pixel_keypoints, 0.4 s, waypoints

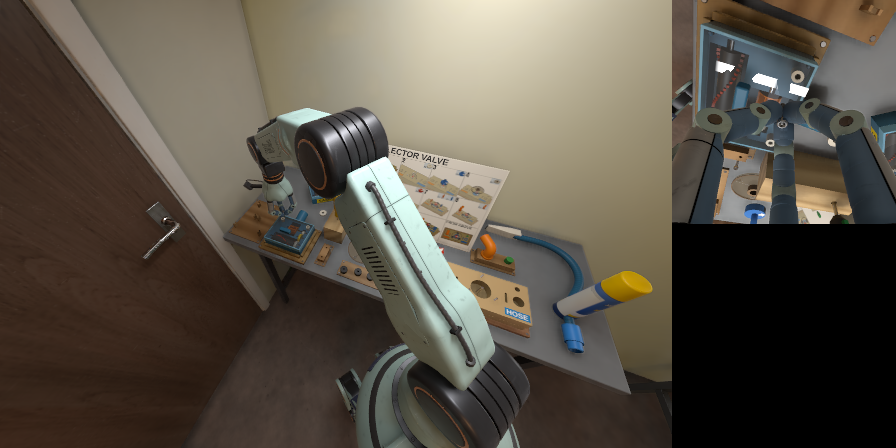R -183 -42 781, 0 63 78, 55 -65 52, 1, tips 0 -10 145, 7 3 145, -7 4 145. Base. Camera 690, 0 -63 -78

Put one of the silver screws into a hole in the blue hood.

R438441528444481529446478522t500502500i499499499m502499499 B500500500
